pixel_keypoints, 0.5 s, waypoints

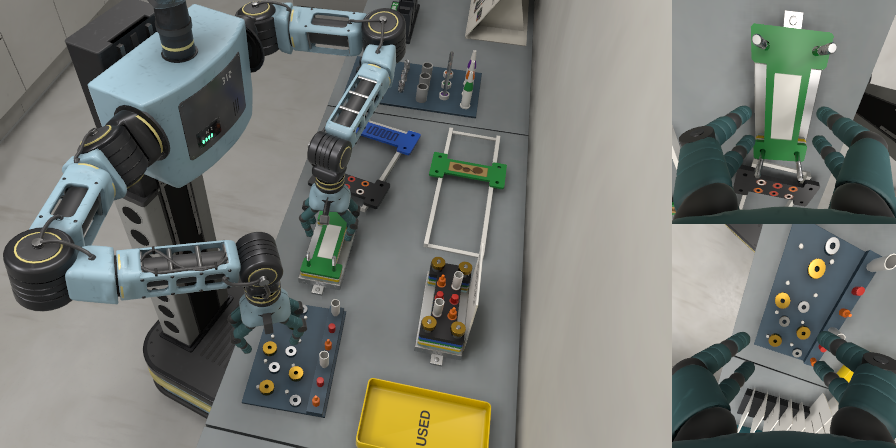R -120 201 1131, 0 66 75, 98 -15 14, 67, tips 19 -42 127, 19 42 127, -19 41 127, -19 -41 127. L -13 8 1367, 0 66 75, -99 -11 9, 67, tips 19 41 131, 19 -42 131, -19 -42 131, -19 42 131. Base. Camera 1115, 1 -66 -75

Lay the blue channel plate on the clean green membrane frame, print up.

R427607500408671500459657501t500500500i500501500m500501500r500499500 L510380526489446517529435533t500501500i500500500m500499500r500501500 B500500500
